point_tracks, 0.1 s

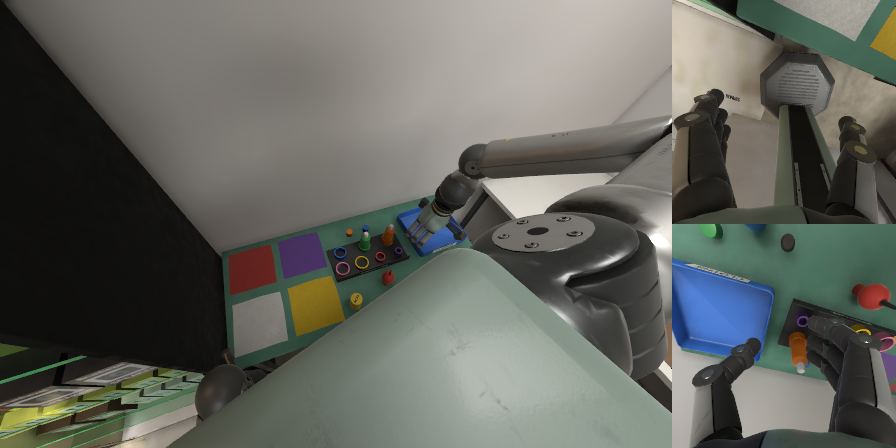R 279 30 782, -5 50 87, -76 54 -36, 54, tips 0 -37 145, 23 35 146, 0 35 147, -23 35 146. L -181 404 578, 0 58 82, 83 -45 32, 126, tips 0 76 145, 23 -74 147, 0 -74 147, -23 -74 147. Base. Camera 806, 0 -58 -82
0: (436.4, 212.6, 0.678)
1: (428.0, 226.1, 0.795)
2: (413.6, 238.9, 0.769)
3: (0.000, -0.037, 0.145)
4: (0.023, 0.035, 0.146)
5: (0.000, 0.035, 0.147)
6: (-0.023, 0.035, 0.146)
10: (243.6, 391.4, 0.480)
11: (286.6, 371.9, 0.601)
12: (229.6, 413.1, 0.554)
13: (0.000, 0.076, 0.145)
14: (0.023, -0.074, 0.147)
15: (0.000, -0.074, 0.147)
16: (-0.023, -0.074, 0.147)
base: (0.000, 0.000, 0.000)

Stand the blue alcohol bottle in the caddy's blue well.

0: (447.2, 217.2, 0.669)
1: (436.6, 230.2, 0.786)
2: (424.7, 245.2, 0.756)
10: (243.6, 391.4, 0.480)
11: (286.6, 371.9, 0.601)
12: (229.6, 413.2, 0.555)
